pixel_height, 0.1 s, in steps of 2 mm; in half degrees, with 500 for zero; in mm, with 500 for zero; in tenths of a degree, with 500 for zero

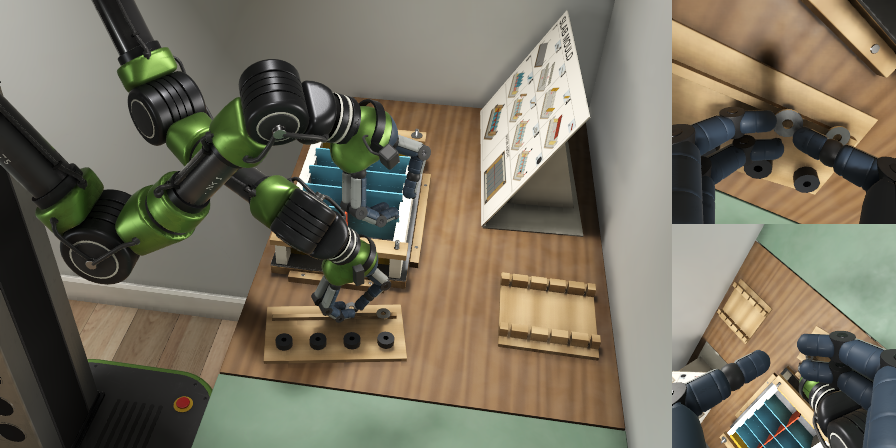R 84 636 791, 46 89 -6, -76 36 -55, 21, tips 0 -19 130, 12 18 131, -12 19 131. L 23 943 894, 3 100 1, 93 -4 37, 9, tips 0 15 129, 12 -14 131, -12 -7 129. Base. Camera 1833, 0 64 76, 100 0 0

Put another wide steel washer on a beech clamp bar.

R400205598500500500500t500499500i500499500m500500500 L351308447500500500496t500498499i500503499m500500500 B500500500
